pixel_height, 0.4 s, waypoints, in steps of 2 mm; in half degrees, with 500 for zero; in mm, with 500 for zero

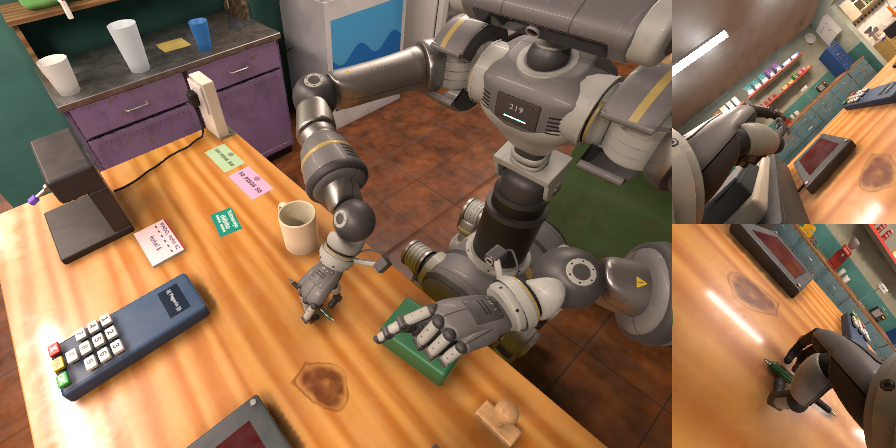R -58 643 376, -1 100 0, -74 0 -67, 13, tips 14 21 90, 14 58 92, 5 36 63, -8 34 56, -18 33 50. L 72 452 211, -61 76 -21, 72 65 25, 0, tips 27 -66 79, 25 -92 102, 4 -34 54, -8 -32 50, -18 -32 46. Camera 1545, -4 72 69, 100 5 0

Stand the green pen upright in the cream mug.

R323314448500500500499t500500500i500500500m500500500r500500500l500500501 L412348546t500500500m500500500r500500500l500500500
